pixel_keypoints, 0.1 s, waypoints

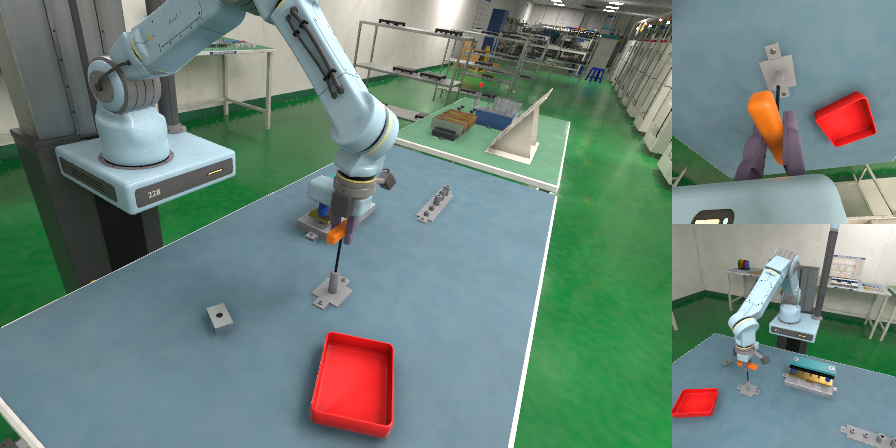R 18 21 641, -13 85 51, 84 36 -40, 17. Base. Camera 486, 13 -85 -52

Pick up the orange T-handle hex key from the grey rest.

R522398477506493474516500484 B500500500
